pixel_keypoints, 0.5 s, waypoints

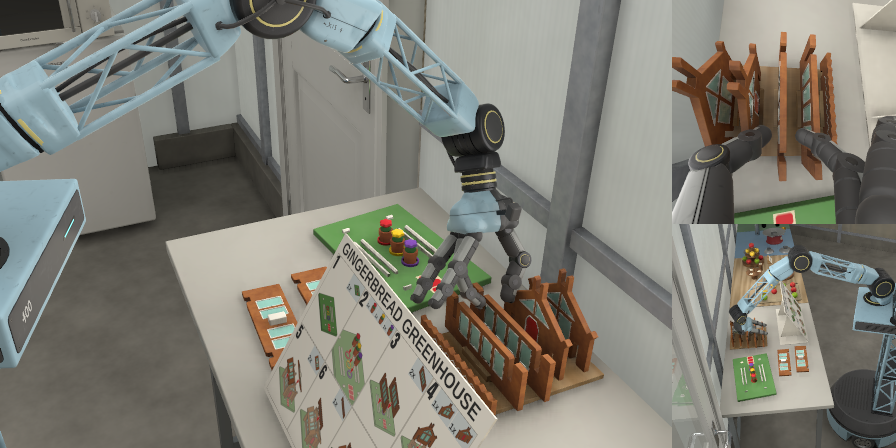R 266 117 1294, 13 99 4, -94 13 -32, 31, tips 0 -29 176, 30 121 161, 0 26 178, -30 124 157. Camera 879, -2 -86 -52

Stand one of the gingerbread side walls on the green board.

R645510506662610505644616508t500507500i500504496m500492500r500500500
